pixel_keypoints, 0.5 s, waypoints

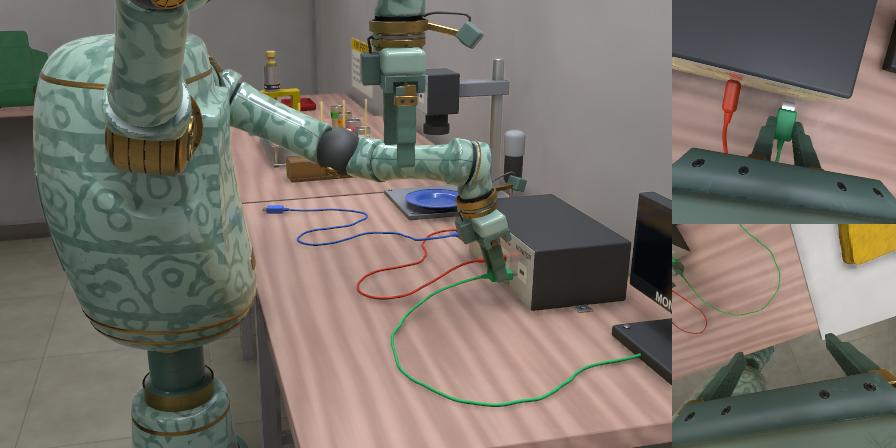R 77 -97 976, 2 95 32, 7 32 -95, 110. L 283 82 1385, 32 88 36, 20 31 -93, 24. Base. Camera 591, -2 -95 -32

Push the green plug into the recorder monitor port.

R561234500 L651476502670569509665562494
